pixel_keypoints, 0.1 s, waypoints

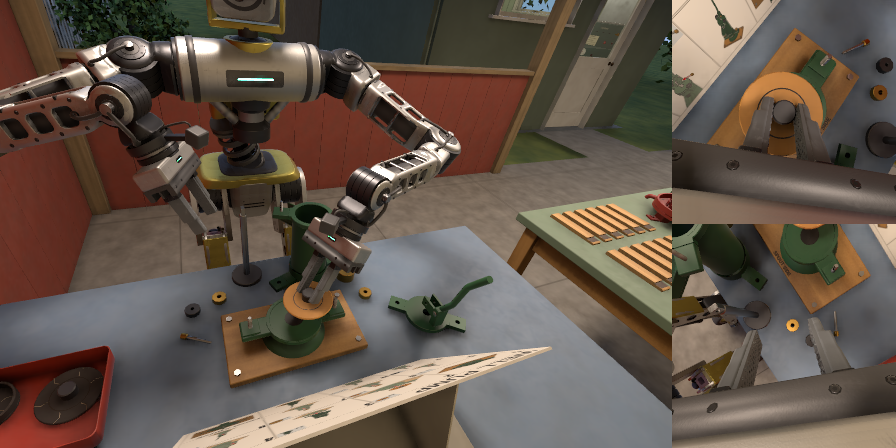R -232 -13 578, 33 77 55, 0 58 -81, 50. L -46 120 588, -49 87 12, -71 -47 52, 23. Base. Camera 570, 11 -80 -58

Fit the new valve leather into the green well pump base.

R362383579402454568393483576 L493530529457610517465620538 B500500500
